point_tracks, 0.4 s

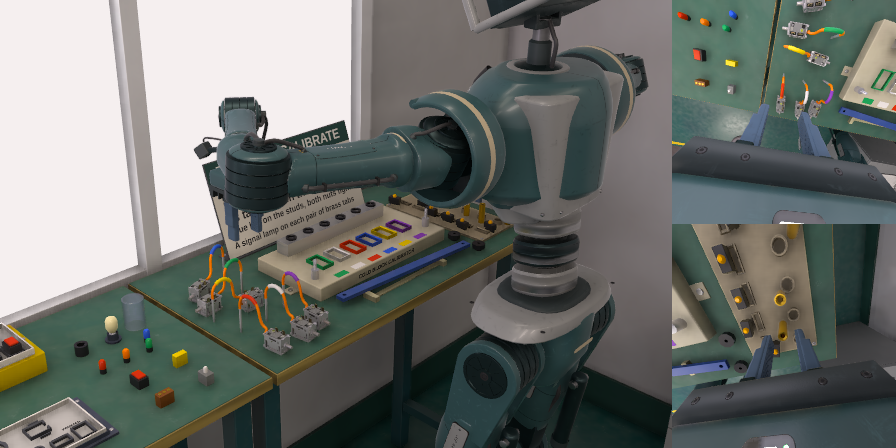R 350 -70 2007, 0 91 42, 71 -30 64, 31. L -161 9 1495, 0 91 41, 70 -29 66, 42. Base. Camera 849, 0 -91 -42
0: (485.6, 146.0, 1.956)
1: (475.6, 196.5, 1.991)
2: (488.3, 190.6, 2.023)
10: (241.4, 164.5, 1.445)
11: (257.4, 222.9, 1.515)
12: (230.7, 233.3, 1.474)
base: (0.000, 0.000, 0.000)

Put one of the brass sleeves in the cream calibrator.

0: (485.6, 147.8, 1.957)
1: (475.6, 198.2, 1.992)
2: (488.3, 192.3, 2.024)
10: (240.6, 165.6, 1.444)
11: (256.5, 224.1, 1.514)
12: (229.8, 234.5, 1.473)
